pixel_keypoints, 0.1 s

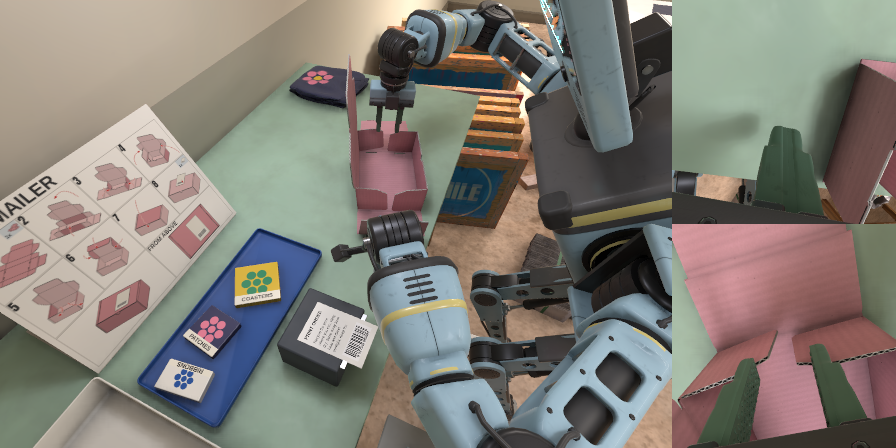R 142 -265 972, 0 66 75, 100 7 -6, 39. L 99 68 721, 6 24 97, 9 -97 23, 0. Base. Camera 641, -2 -66 -75

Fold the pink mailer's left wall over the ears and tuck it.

R555297510538358509562360508 L550547527547548524546566523 B500500500
